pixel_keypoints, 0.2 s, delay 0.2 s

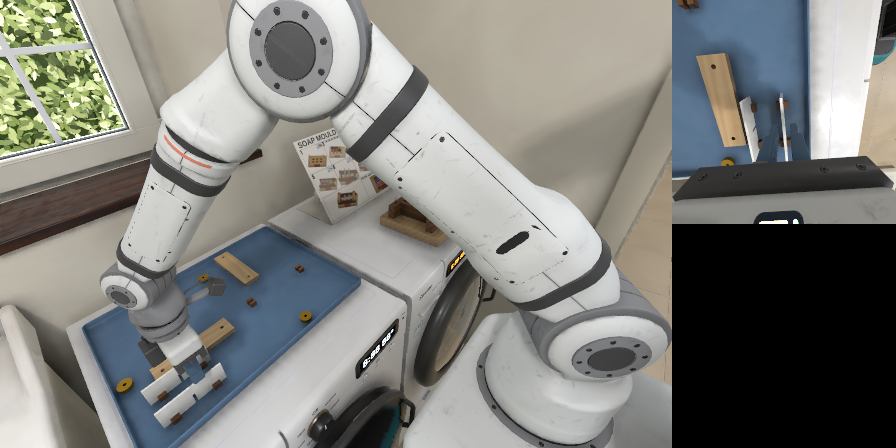R -252 260 542, 8 84 54, 74 32 -60, 16. Base. Camera 1424, -7 -84 -54

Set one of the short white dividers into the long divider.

R339671536 B500500500
